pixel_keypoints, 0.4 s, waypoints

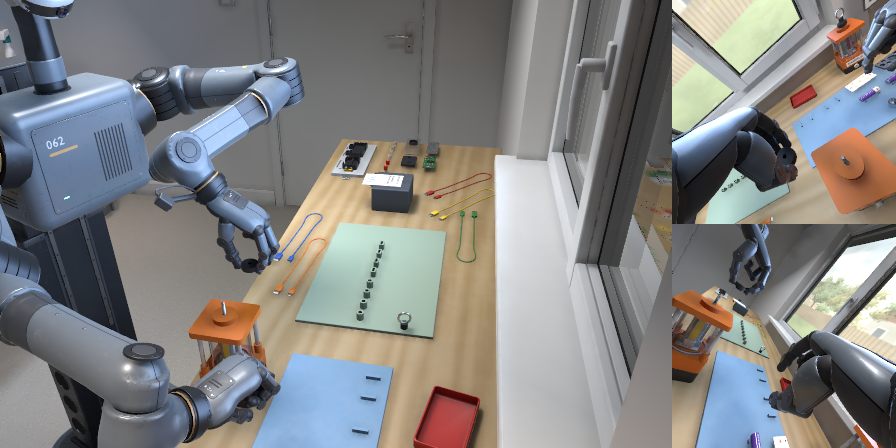R -116 253 818, 33 56 76, 54 -78 33, 18, tips 17 23 123, 26 70 125, 6 44 75, -13 40 67. L -157 69 1012, 2 87 50, -98 -7 18, 24, tips 17 -27 123, 25 -68 125, 6 -67 125, -13 -42 57. Base. Camera 797, -3 -87 -49

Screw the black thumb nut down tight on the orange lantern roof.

R378713500413773501426742499t500500500i500500500m500500501r500500500 L375503455377593454393593459t501490498i499506499m500505499r500501500 B500500500
